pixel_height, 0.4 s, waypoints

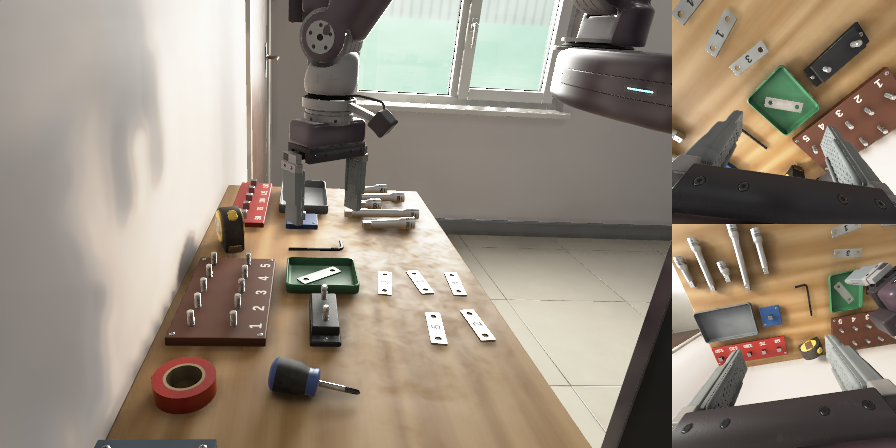R -29 70 820, 0 100 0, 6 0 -100, 94. L -2 232 641, 1 100 0, -77 1 -64, 94. Camera 348, 2 37 93, 100 -6 0

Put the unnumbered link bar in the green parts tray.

done
